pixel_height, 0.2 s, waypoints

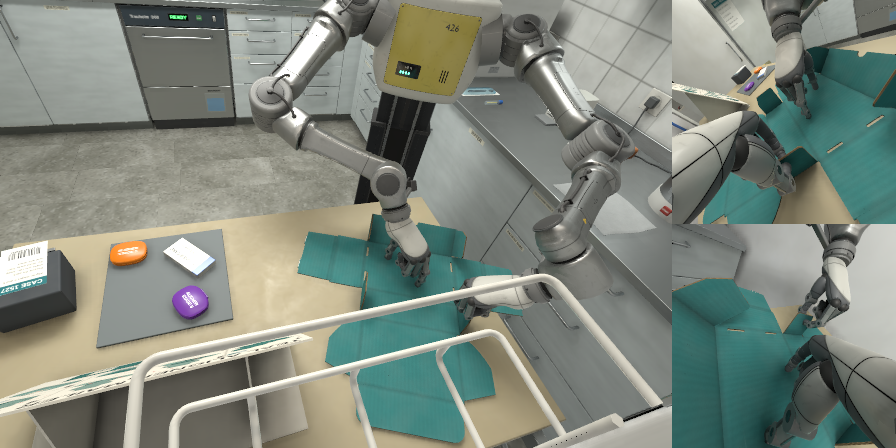R 250 669 511, 0 100 -1, 60 -1 -80, 57, tips 10 0 133, 16 99 135, 7 47 79, -11 43 70. L 364 637 382, -1 100 0, 99 1 -14, 0, tips 19 -43 122, 20 -57 124, 7 -48 69, -11 -46 61. Base. Camera 686, 9 72 69, 99 -12 0

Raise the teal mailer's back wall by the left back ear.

R401272000501500500498t501502501i501501500m500500500 L468308054489500501500t503475486i505525482m500500499r500500500 B500500500
